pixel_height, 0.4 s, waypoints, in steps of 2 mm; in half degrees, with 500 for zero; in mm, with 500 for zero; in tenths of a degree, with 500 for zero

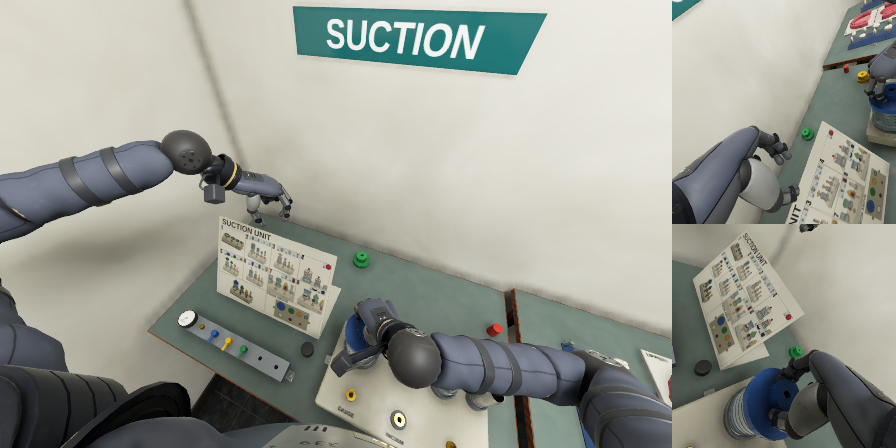R 71 556 181, -1 100 0, -22 -1 98, 34, tips 15 21 124, 24 70 125, 6 71 125, -10 43 56, -22 42 51. L -155 390 388, 0 100 0, -88 0 -48, 34, tips 15 -22 125, 24 -71 125, 7 -71 126, -10 -41 65, -21 -39 60. Base. Camera 1542, 0 73 69, 100 0 0

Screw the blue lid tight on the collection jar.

R366330489499515499486t503525494i499487497m500488497r500499500l501499501 L272217576500500500499t500500500i500500500m500500500r500500499l500500500 B500500499
